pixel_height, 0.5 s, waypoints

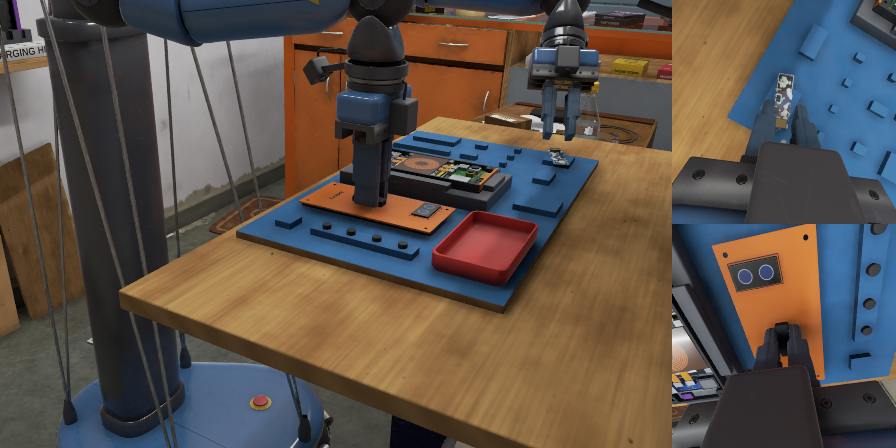R 47 263 692, 0 100 0, -50 0 -86, 13. L 339 243 916, -11 81 -58, -98 0 18, 21. Base. Camera 296, 1 40 92, 100 -2 0

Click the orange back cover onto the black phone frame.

R373164064500500500487 L557129054500500500500 B500500500
